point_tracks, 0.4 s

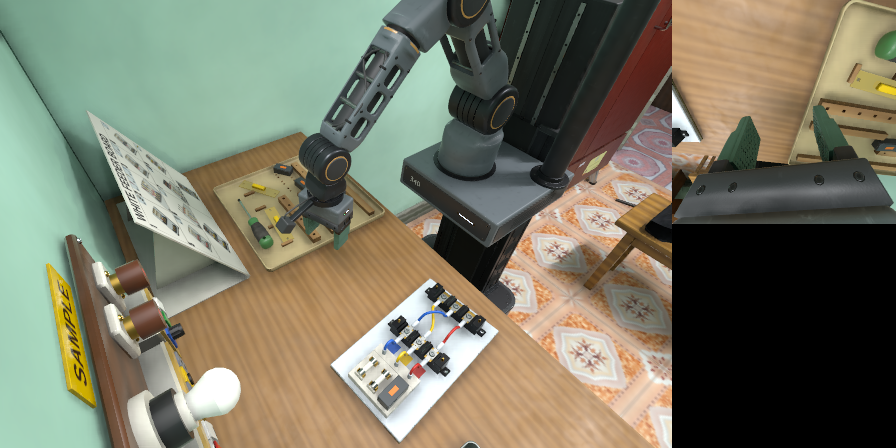R -20 18 784, 0 70 71, -82 -41 40, 63. Base. Camera 1484, 0 -70 -72
0: (324.5, 187.9, 0.698)
1: (341.7, 240.2, 0.767)
2: (309.7, 223.5, 0.801)
base: (0.000, 0.000, 0.000)

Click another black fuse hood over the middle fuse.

0: (307.7, 158.3, 0.765)
1: (325.8, 207.8, 0.837)
2: (295.2, 195.2, 0.866)
